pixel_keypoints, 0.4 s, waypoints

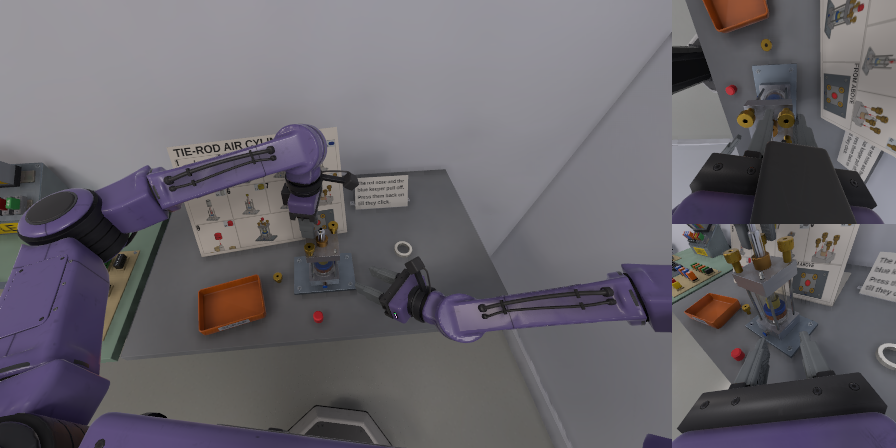R 74 129 643, -68 -17 71, 65 -60 47, 44. L -59 5 634, 0 63 78, 14 -77 62, 30. Base. Head 6 51. Camera 680, 0 -62 -78

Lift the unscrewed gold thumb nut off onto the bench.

R577611501 L467444503473496489471506519 B500500500
